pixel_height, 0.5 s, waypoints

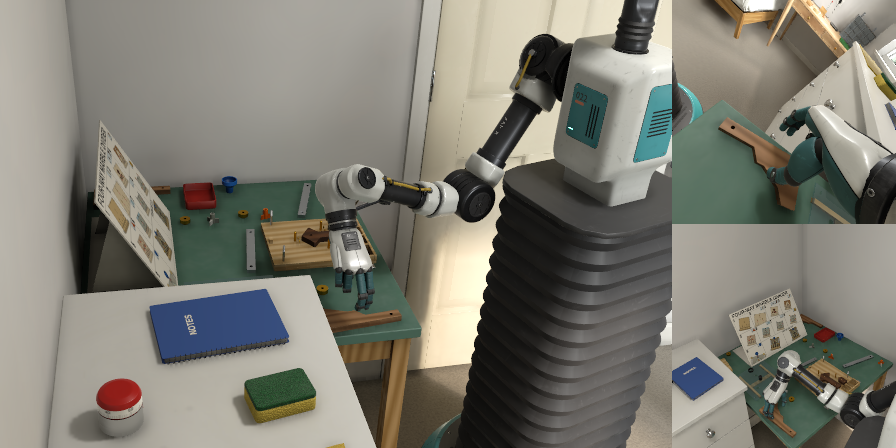R 94 904 1324, 0 100 0, 34 0 -94, 62, tips 15 8 125, 24 85 126, 6 85 125, -10 40 66, -21 39 60. Base. Camera 978, 3 49 87, 100 -6 0

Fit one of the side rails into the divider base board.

R352315016500500500500t500500500i500500500m500500500r500500500l501500499 B500500500
